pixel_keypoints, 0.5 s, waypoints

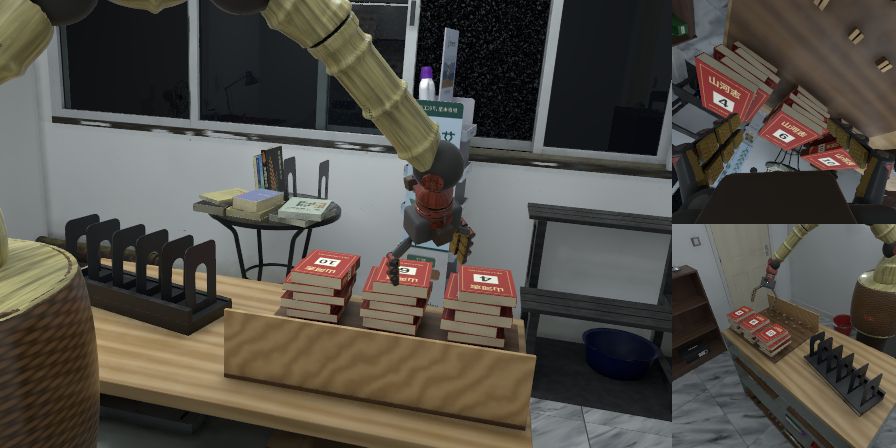R 175 86 1201, 4 65 76, -91 35 -24, 128. Base. Camera 588, 5 -96 -27

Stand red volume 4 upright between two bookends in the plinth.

R657554462689586458610581505 B500500500
